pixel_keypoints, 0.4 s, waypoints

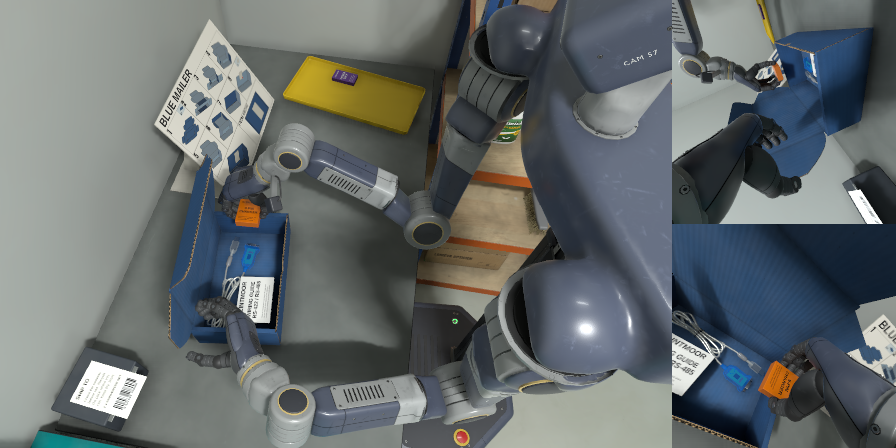R -193 -23 1006, -2 53 85, -100 -6 2, 45, tips 15 15 124, 21 75 126, 4 75 125, -13 74 122, -27 71 110. L -234 193 803, -94 2 35, -18 84 -52, 59, tips 15 -10 125, 21 -84 125, 4 -84 125, -13 -85 122, -27 -87 109. Base. Camera 1760, 1 -52 -85

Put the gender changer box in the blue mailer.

R401543419424585428400583427t500517497i500492499m500494499r500498500l500501500 L426670499358697499373632500t500500500i500500500m500500500r500500500l500500500 B500500500
